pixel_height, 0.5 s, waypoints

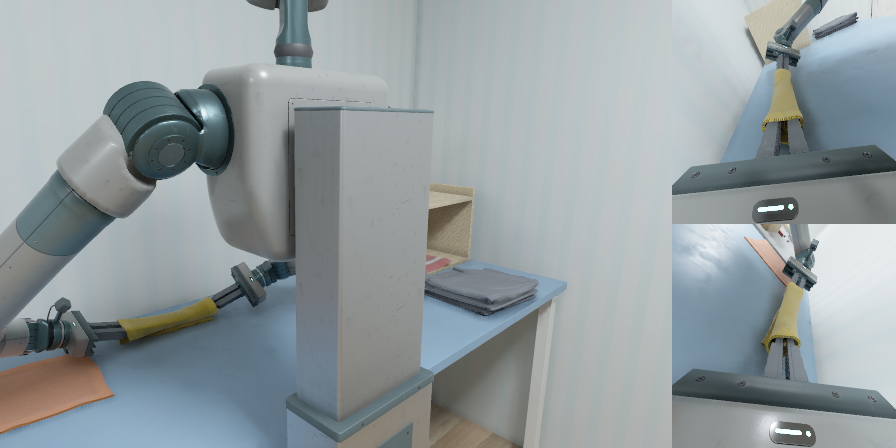R -368 533 1265, -79 34 -51, -60 -61 51, 6. L -514 532 1121, 63 27 73, 69 24 -69, 12. Base. Camera 563, 0 22 98, 100 -1 0

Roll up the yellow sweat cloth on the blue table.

R205307030500500500499 L130329031500500499501 B501500500
